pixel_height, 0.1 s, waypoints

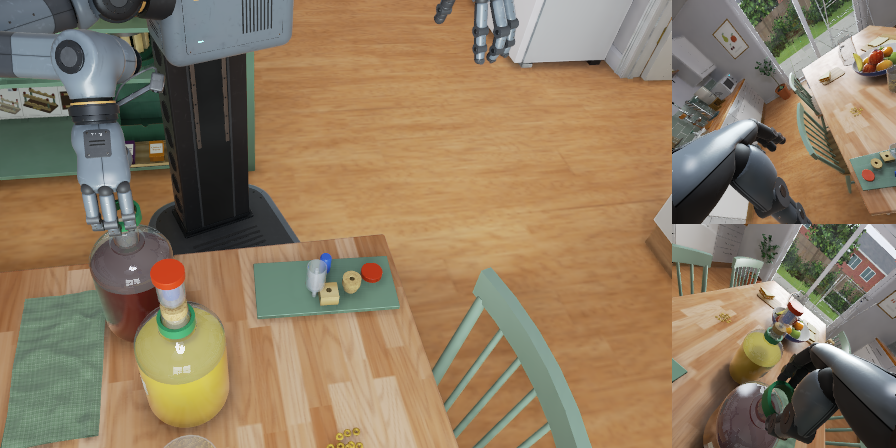R -254 670 619, 0 100 0, 22 0 -97, 44, tips 17 14 123, 26 74 125, 6 76 125, -15 69 121. L 242 465 847, 0 100 0, -49 0 87, 96, tips 17 13 122, 29 -106 123, 6 -107 125, -18 -107 121. Camera 939, 7 73 68, 100 -9 0

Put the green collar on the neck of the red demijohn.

R121211267500500500486t501513498i499493499m500494499r500501500 L463034473
